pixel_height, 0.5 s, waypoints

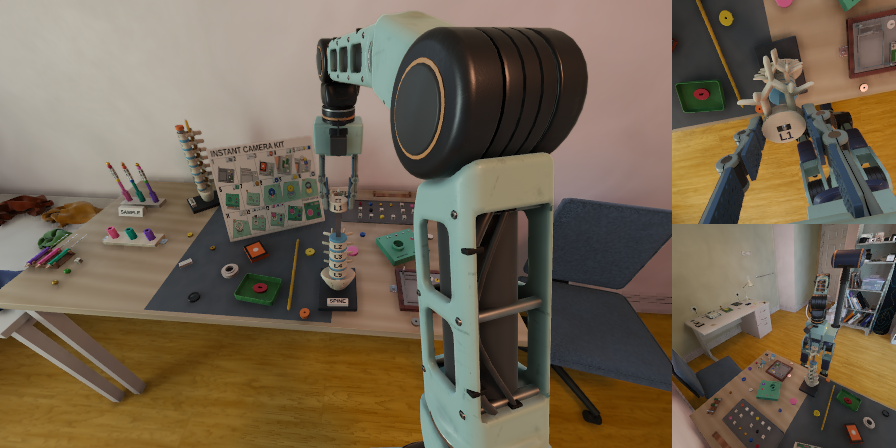R 5 348 521, 0 100 -4, 100 0 -1, 44. Base. Camera 702, 0 63 78, 100 0 0

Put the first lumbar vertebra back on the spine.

R337210318503500500494 B500500500
